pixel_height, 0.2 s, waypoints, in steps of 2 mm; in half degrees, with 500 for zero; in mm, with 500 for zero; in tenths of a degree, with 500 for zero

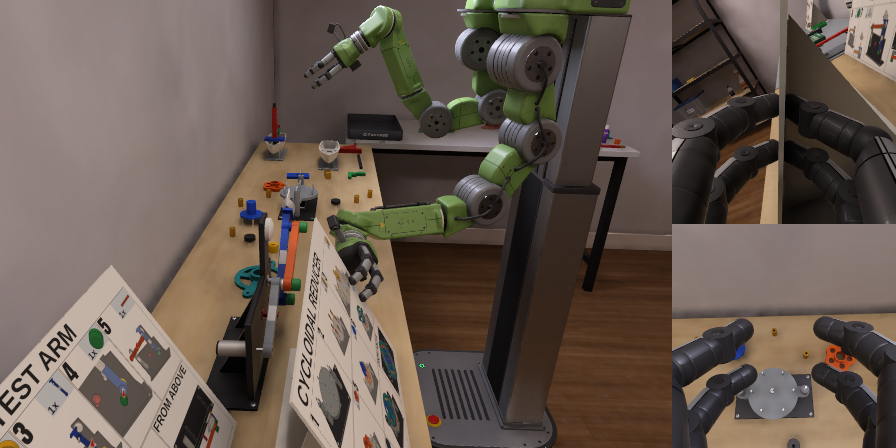R -61 179 1499, -79 61 2, 2 -1 100, 39, tips 18 -27 147, 18 28 146, -18 28 147, -18 -28 147. L 43 431 734, -1 1 -100, -86 50 2, 0, tips 18 4 145, 18 -8 146, -18 -8 146, -18 4 145. Base. Camera 1375, 1 39 92, 100 -3 0

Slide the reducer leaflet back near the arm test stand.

R312077598500500500501t500500500i500500500m500500500r500500500 L352281472500500500500t500470478i500544465m500543466r500460466 B500500500
